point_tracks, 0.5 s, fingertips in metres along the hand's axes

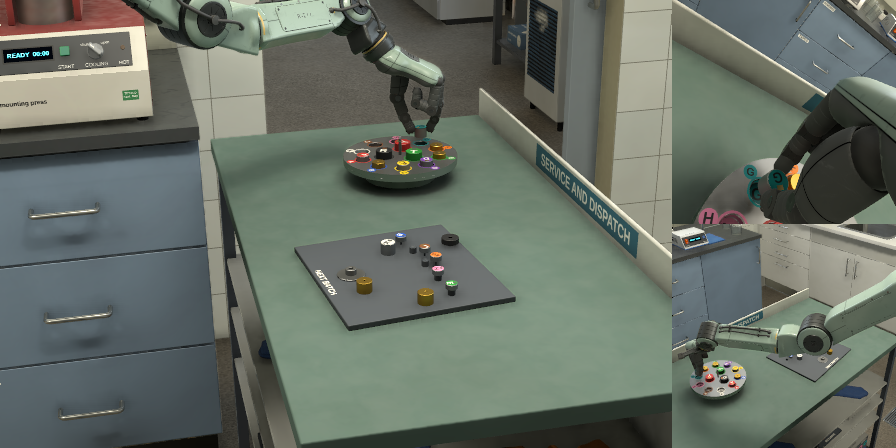R 162 -191 2140, 8 92 39, 100 -6 -5, 8, tips 20 36 148, 21 74 150, 8 54 76, -13 52 67. Base. Camera 1640, -3 -92 -39
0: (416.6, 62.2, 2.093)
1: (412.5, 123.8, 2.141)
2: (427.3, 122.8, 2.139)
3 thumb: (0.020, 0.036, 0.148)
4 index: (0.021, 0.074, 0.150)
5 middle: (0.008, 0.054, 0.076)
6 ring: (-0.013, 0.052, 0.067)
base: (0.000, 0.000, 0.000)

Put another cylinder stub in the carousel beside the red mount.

0: (416.5, 67.3, 2.097)
1: (414.6, 128.5, 2.144)
2: (425.0, 127.8, 2.143)
3 thumb: (0.021, 0.049, 0.145)
4 index: (0.022, 0.062, 0.147)
